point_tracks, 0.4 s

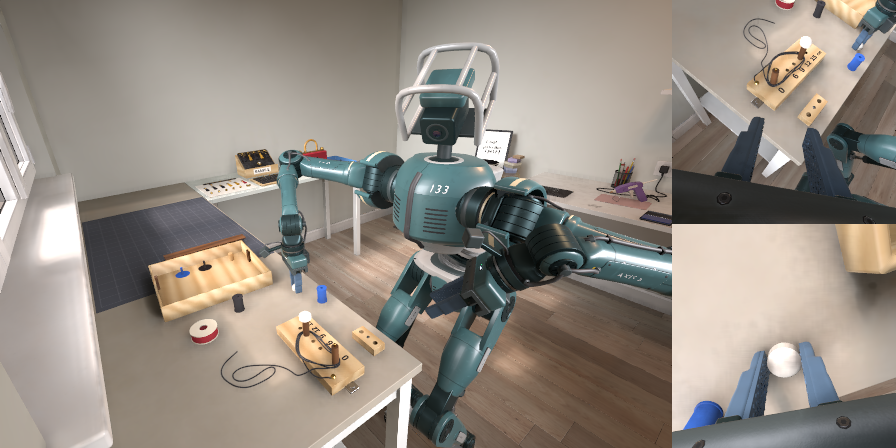R -124 194 1057, 3 92 39, -43 -34 83, 30. L 181 143 608, -66 50 56, 41 -38 83, 38. Base. Camera 604, -3 -92 -39
0: (292.4, 251.0, 1.009)
1: (298.1, 288.8, 1.036)
2: (292.9, 281.0, 1.077)
10: (496.8, 274.3, 0.541)
11: (437.7, 293.2, 0.632)
12: (432.6, 311.8, 0.584)
base: (0.000, 0.000, 0.000)

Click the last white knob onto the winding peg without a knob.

0: (292.2, 249.2, 1.006)
1: (296.5, 284.8, 1.044)
2: (294.2, 281.5, 1.062)
10: (496.7, 274.3, 0.541)
11: (437.6, 293.2, 0.632)
12: (432.5, 311.8, 0.584)
